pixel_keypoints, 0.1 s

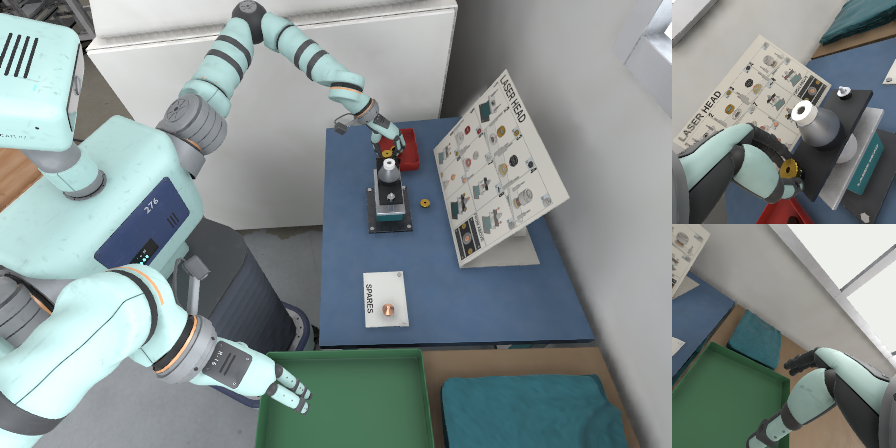R -83 195 427, 11 57 82, 91 28 -31, 81, tips 13 -10 103, 18 89 104, 3 90 105. L 133 -184 898, 11 57 82, -96 -17 24, 22, tips 12 -22 104, 18 -56 105, 3 -57 105. Base. Camera 801, -11 -57 -82

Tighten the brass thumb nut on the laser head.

R400696500 L550338500540394499559395501t500500500i500498500m500499500 B500500500
